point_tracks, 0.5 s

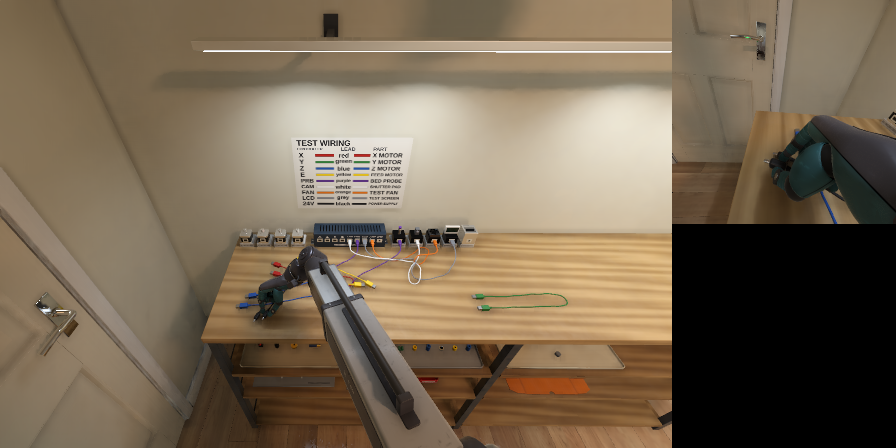R -214 275 936, -19 96 19, -93 -24 28, 0, tips 16 39 121, 16 64 122, 7 33 76, -8 28 69, -16 30 59. Base. Camera 1704, 0 -77 -64
0: (272.3, 275.1, 0.912)
1: (269.4, 311.7, 0.933)
2: (263.9, 309.7, 0.938)
3: (0.016, 0.039, 0.121)
4: (0.016, 0.064, 0.122)
5: (0.007, 0.033, 0.076)
6: (-0.008, 0.028, 0.069)
7: (-0.016, 0.030, 0.059)
base: (0.000, 0.000, 0.000)

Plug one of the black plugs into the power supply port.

0: (271.8, 272.8, 0.906)
1: (268.9, 309.7, 0.927)
2: (263.3, 307.7, 0.932)
3: (0.016, 0.044, 0.119)
4: (0.016, 0.059, 0.121)
5: (0.007, 0.032, 0.072)
6: (-0.008, 0.028, 0.065)
7: (-0.017, 0.031, 0.058)
